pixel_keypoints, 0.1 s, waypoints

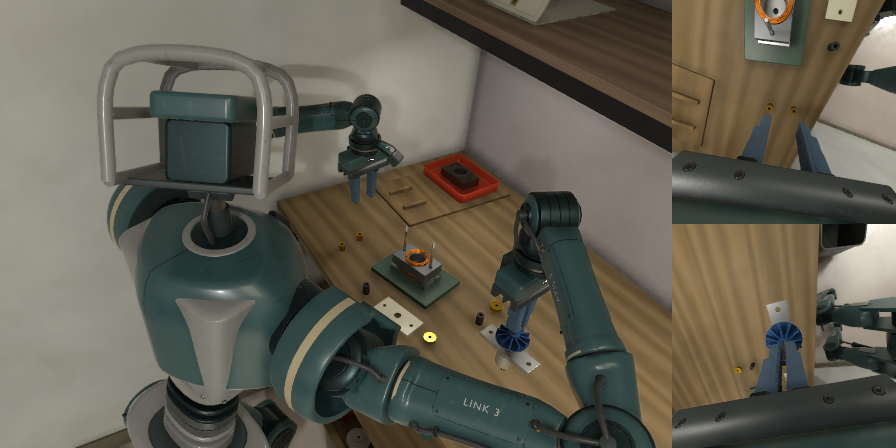R 282 151 876, -1 78 62, -82 35 -45, 7. L 62 -68 1300, 0 78 62, -82 36 -45, 33. Base. Camera 930, 1 -78 -62

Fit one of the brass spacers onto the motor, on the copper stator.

R697557499683637497674647501 L527388500517461500535449500 B495481560
